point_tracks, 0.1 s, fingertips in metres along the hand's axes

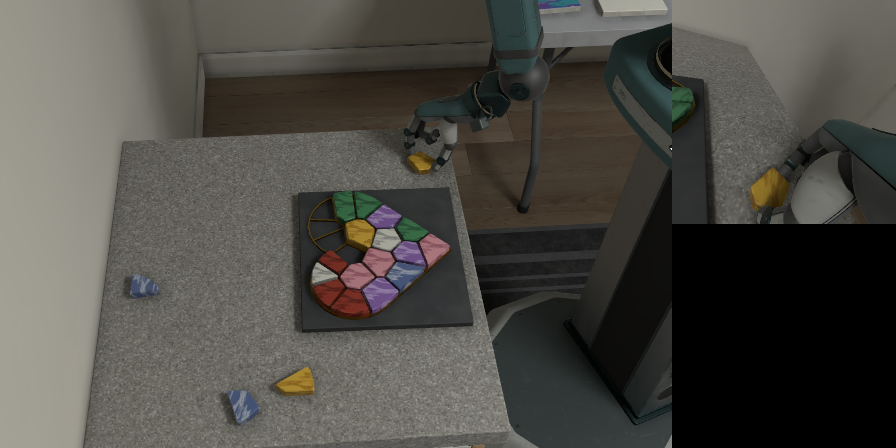R 152 -116 1450, -20 78 59, -75 -51 42, 22, tips 15 21 124, 16 72 125, 6 44 72. Base. Camera 1063, 0 -64 -77
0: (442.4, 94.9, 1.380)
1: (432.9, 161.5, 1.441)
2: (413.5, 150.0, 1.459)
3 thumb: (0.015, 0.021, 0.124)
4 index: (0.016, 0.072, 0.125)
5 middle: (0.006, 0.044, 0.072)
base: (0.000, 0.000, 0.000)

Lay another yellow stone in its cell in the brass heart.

0: (439.8, 88.1, 1.359)
1: (427.3, 154.2, 1.423)
2: (414.6, 147.0, 1.435)
3 thumb: (0.016, 0.031, 0.122)
4 index: (0.016, 0.062, 0.123)
5 middle: (0.006, 0.044, 0.069)
